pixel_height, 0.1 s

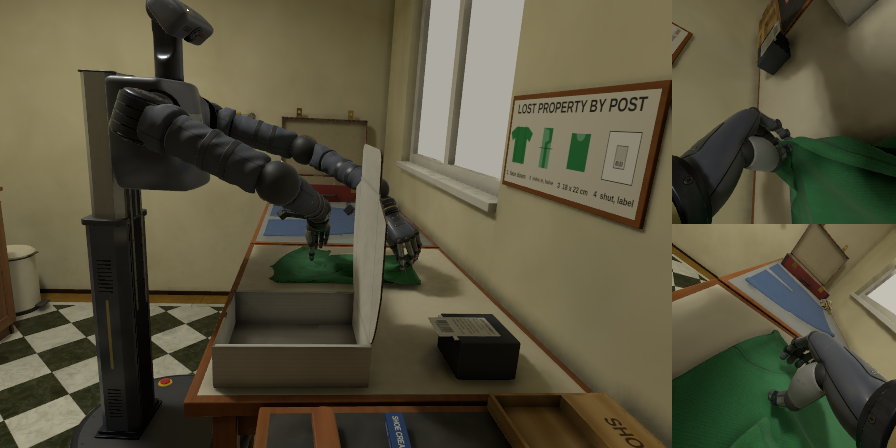R -58 410 1336, -1 97 24, -3 -24 97, 52, tips 15 14 125, 21 80 125, 4 80 125, -12 81 122, -27 83 109. L 200 374 1136, 26 96 7, -37 3 93, 0, tips 18 -48 121, 25 -60 126, 3 -50 123, -13 -50 122, -28 -52 109. Base. Camera 442, 1 23 97, 100 -5 0

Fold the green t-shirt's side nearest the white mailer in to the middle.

R311250033500500500501t499500500i500500500m500500500r500500500l500500500 L401265061495500498500t502472483i494525489m501506497r500499500l500500500 B500500500
